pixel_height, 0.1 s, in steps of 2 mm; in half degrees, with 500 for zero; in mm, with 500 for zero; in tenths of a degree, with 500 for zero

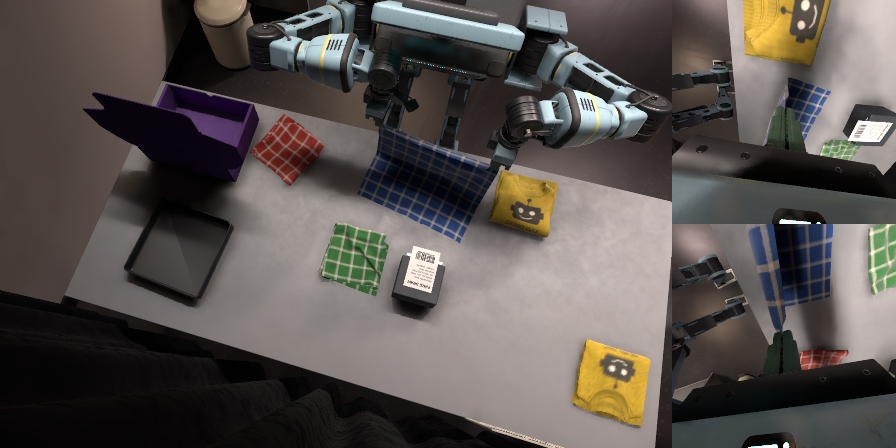R 72 1143 652, -2 100 -8, -38 -8 -92, 1. L 369 1141 517, -2 100 -8, -38 -9 -92, 1. Base. Camera 2142, -4 95 30, 100 4 0

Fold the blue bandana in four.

R382114494494500502499 L497157495494500502499 B500500500
